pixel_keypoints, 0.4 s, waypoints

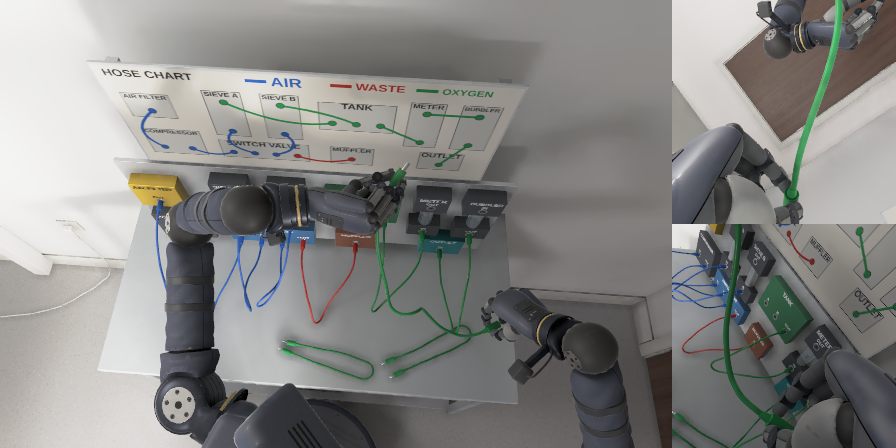R 291 190 926, -7 46 89, -47 -80 37, 2, tips 17 34 125, 18 57 125, 7 45 63, -10 43 56, -22 42 51. L 87 -63 741, 73 -61 31, -69 -66 31, 2, tips 15 -34 124, 16 -56 125, 6 -45 63, -10 -42 56, -22 -42 51. Base. Camera 1442, -1 -42 -91

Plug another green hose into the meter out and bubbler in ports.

R678621500656656501650644498t501515495i501485494m500500500r500500500l500500501 L500508495555427492563439494t504471487i506527486m500500500r501501500l500500500 B500500499
